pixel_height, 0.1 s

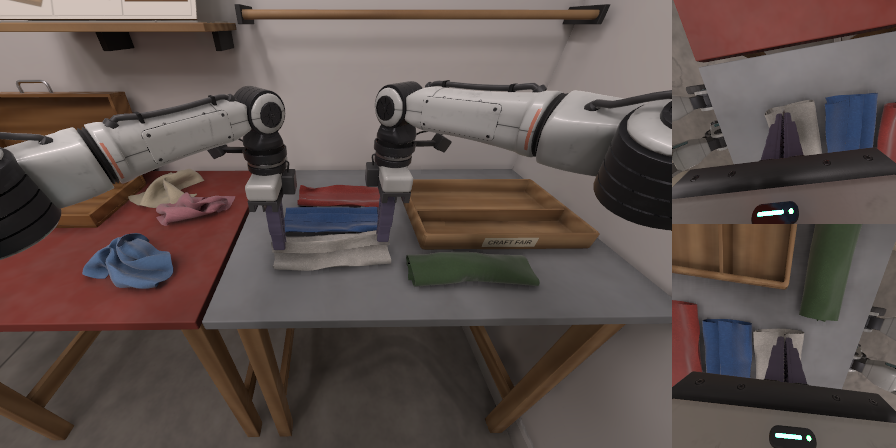R 100 359 442, 0 100 0, 0 0 -100, 3. L -117 362 419, -1 100 -1, 0 1 100, 3. Base. Camera 412, 0 60 80, 100 0 0

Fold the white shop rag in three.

R381234044500500500501 L280242040500500500501 B500500500
